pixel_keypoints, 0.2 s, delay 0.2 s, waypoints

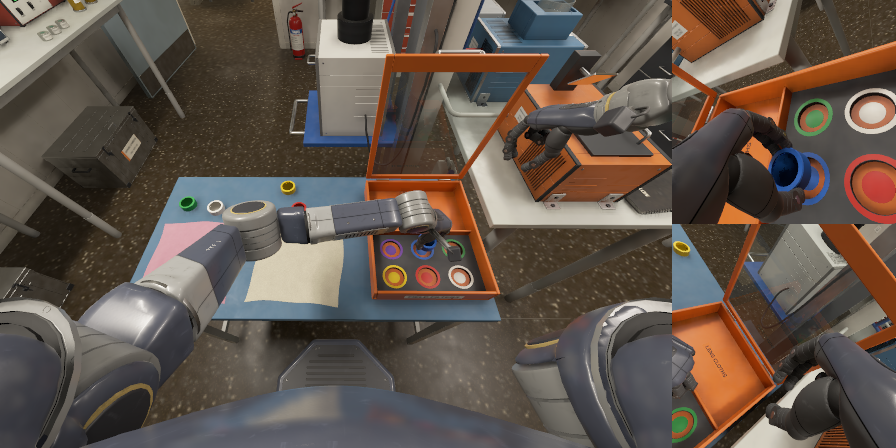R 375 -132 500, 0 53 85, -45 -76 47, 22, tips 15 28 124, 23 65 125, 6 65 125, -10 40 66, -22 39 59. L 251 47 672, 0 53 85, -84 45 -29, 43, tips 15 -19 124, 23 -77 125, 6 -78 125, -10 -42 56, -22 -41 51. Base. Head 0 58. Camera 664, 0 -53 -85

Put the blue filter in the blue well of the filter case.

R729326510690416511675399505t500499499m500499499r500500499l500500500 L604491512582532514595520507t501486498i499506499m500507499r500500500l500500500 B500500500
